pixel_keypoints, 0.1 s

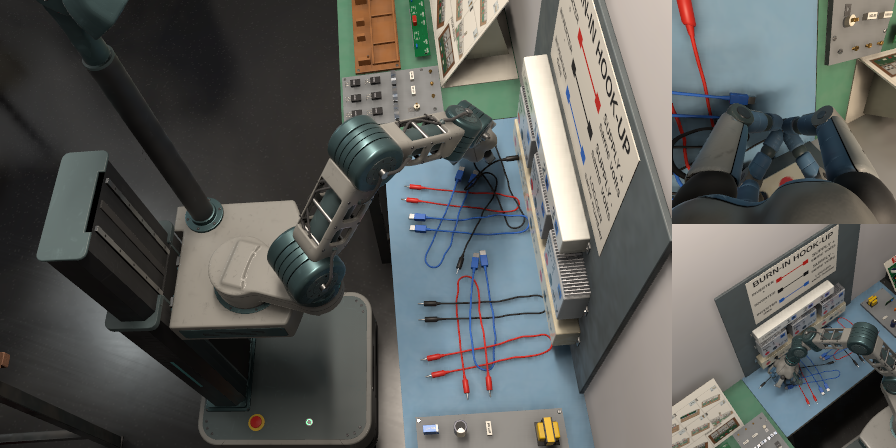R 311 -182 1545, 23 3 97, 71 -69 -14, 7, tips 0 -15 153, 10 0 151, 0 11 151, -12 0 152. Base. Camera 1377, -16 -47 -87

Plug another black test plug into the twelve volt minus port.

R616384473623406472631398471t500514493i482500489m500482488r521500486 B500500500
